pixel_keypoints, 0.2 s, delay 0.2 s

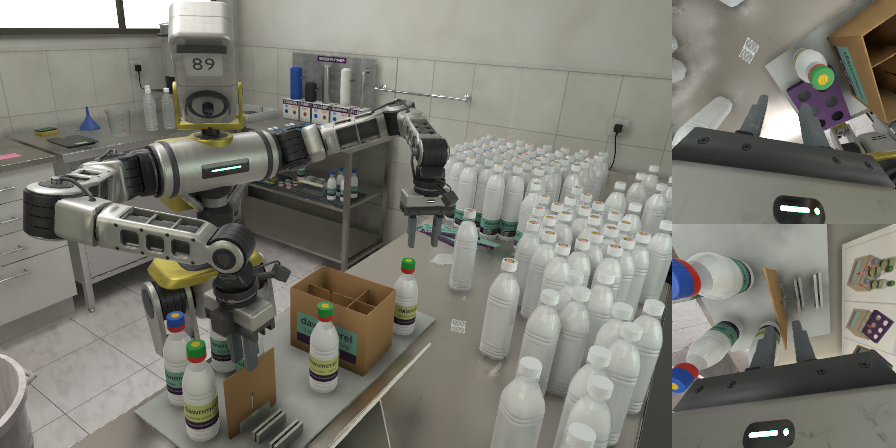R -153 224 834, 1 90 43, 80 25 -54, 24. L 199 40 1148, -3 92 38, -99 3 -14, 44. Base. Camera 687, 3 -92 -38

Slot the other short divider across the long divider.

R402636518399714517417730517 L590451500
